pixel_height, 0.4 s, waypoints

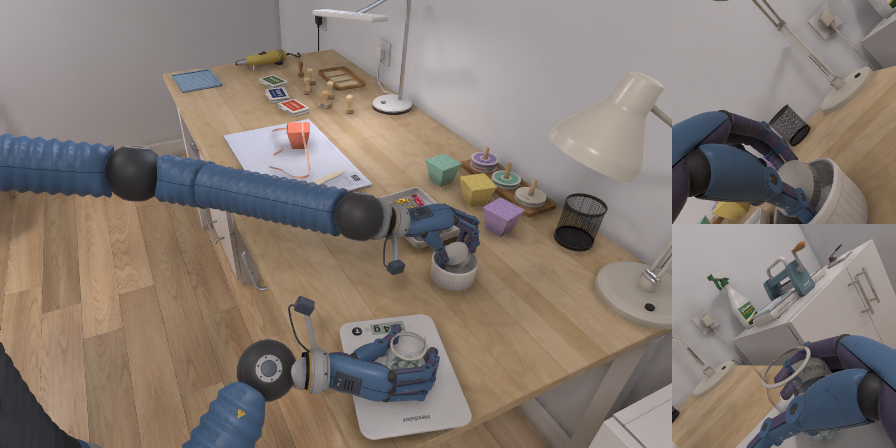R 120 621 511, 70 21 68, 70 0 -72, 56, tips 12 6 145, 22 80 139, 5 73 142, -11 84 138. L 232 623 728, 51 85 16, -81 53 -25, 52, tips 15 -8 144, 23 -74 142, 6 -76 143, -11 -69 138. Camera 680, 0 60 80, 100 0 0

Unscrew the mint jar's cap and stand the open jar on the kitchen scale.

R410340062500500500557t504469495i501523503m501529500r500520499 L453259046500500500485t501474501i498517496m500512496r500501500
